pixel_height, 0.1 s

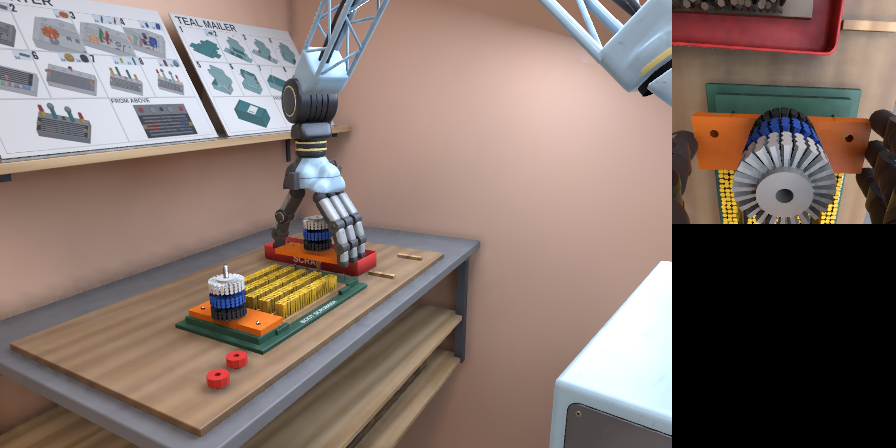R -48 279 966, 0 100 -1, 84 -1 -54, 151, tips 0 -90 176, 30 84 178, 0 85 179, -30 84 179. Camera 376, -1 24 97, 100 2 0

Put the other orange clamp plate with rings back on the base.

R314245096500500500485t500513504i500487503m500495502r500497501
